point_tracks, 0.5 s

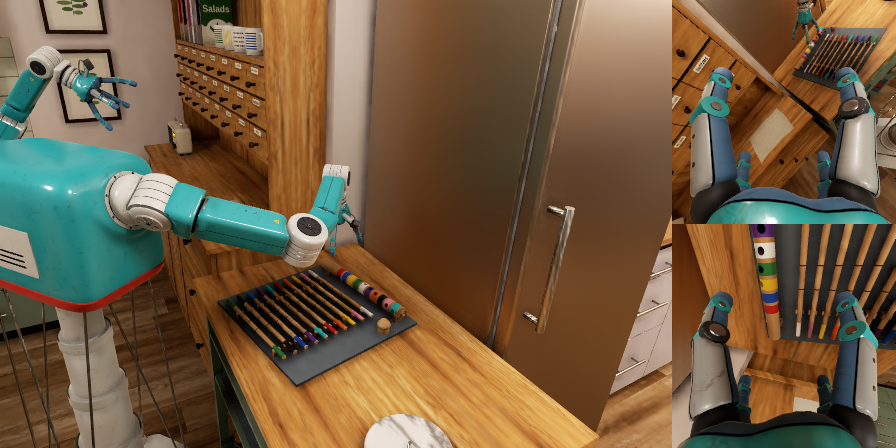R 0 39 1389, 0 78 63, -99 -9 11, 126, tips 0 -73 123, 72 0 123, 0 72 123, -72 0 123. L -623 -343 1330, 82 47 33, 22 27 -94, 126, tips 0 73 123, 73 0 123, 0 -73 123, -73 0 123. Base. Camera 1628, 2 -91 -41
0: (335.0, 203.9, 1.313)
1: (359.0, 238.0, 1.381)
2: (311.2, 233.5, 1.397)
3: (0.000, -0.073, 0.123)
4: (0.072, 0.000, 0.123)
5: (0.000, 0.072, 0.123)
6: (-0.072, 0.000, 0.123)
10: (78.5, 80.9, 1.291)
11: (114.2, 105.4, 1.262)
12: (125.2, 104.1, 1.399)
13: (0.000, 0.073, 0.123)
14: (0.073, 0.000, 0.123)
15: (0.000, -0.073, 0.123)
16: (-0.073, 0.000, 0.123)
base: (0.000, 0.000, 0.000)

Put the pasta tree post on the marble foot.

0: (335.3, 207.0, 1.312)
1: (358.5, 241.5, 1.380)
2: (310.4, 237.0, 1.392)
10: (78.4, 80.9, 1.291)
11: (114.1, 105.5, 1.262)
12: (125.1, 104.0, 1.399)
